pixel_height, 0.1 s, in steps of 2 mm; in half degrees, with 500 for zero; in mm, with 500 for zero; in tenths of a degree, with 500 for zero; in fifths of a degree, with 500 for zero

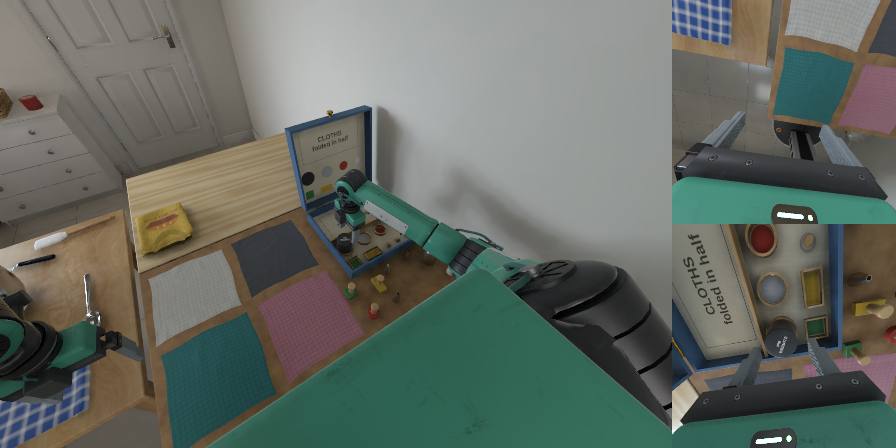R 44 685 565, 0 100 0, 52 1 -86, 68. L -406 502 99, 0 100 1, 85 0 53, 110. Base. Head -31 49. Camera 1577, 0 75 66, 100 0 0

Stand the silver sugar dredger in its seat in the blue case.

R358231450502500497500
